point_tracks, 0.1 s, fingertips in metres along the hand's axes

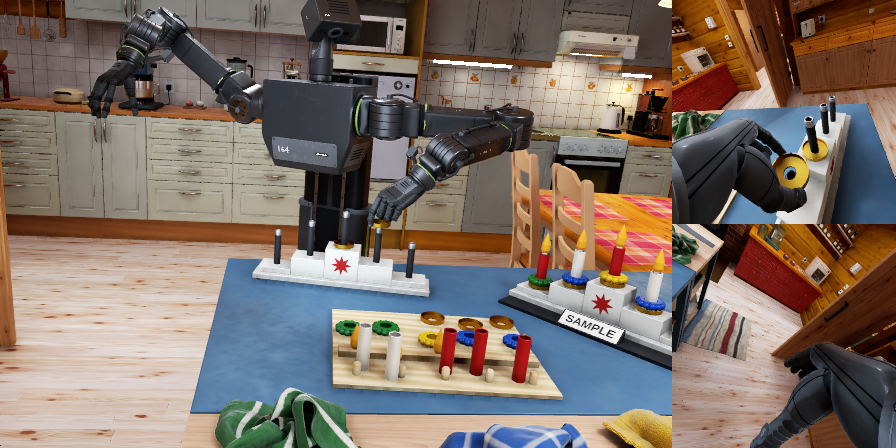R -490 -252 1335, -7 96 27, -42 22 -88, 81, tips 13 -10 103, 18 89 104, 3 90 105, -11 90 102, -24 88 86. L 97 -7 1292, -33 78 53, 74 -13 66, 27, tips 13 -12 104, 12 -66 105, 5 -38 53, -9 -35 47, -18 -35 43. Base. Camera 480, 7 -96 -26
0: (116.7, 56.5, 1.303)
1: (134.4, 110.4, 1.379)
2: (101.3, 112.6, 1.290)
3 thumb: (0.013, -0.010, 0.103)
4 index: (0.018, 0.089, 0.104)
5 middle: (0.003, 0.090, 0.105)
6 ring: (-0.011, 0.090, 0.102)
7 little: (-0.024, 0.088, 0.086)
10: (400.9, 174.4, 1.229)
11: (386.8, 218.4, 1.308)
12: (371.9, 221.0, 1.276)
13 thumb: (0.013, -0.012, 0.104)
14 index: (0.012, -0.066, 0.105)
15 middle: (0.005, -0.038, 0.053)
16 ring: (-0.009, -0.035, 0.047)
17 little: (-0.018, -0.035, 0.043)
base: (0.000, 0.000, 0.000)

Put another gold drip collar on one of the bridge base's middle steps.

0: (116.7, 56.5, 1.303)
1: (134.4, 110.5, 1.379)
2: (101.2, 112.6, 1.290)
10: (400.5, 176.6, 1.230)
11: (384.1, 220.8, 1.304)
12: (373.9, 222.7, 1.282)
13 thumb: (0.013, -0.020, 0.103)
14 index: (0.013, -0.058, 0.104)
17 little: (-0.018, -0.034, 0.043)
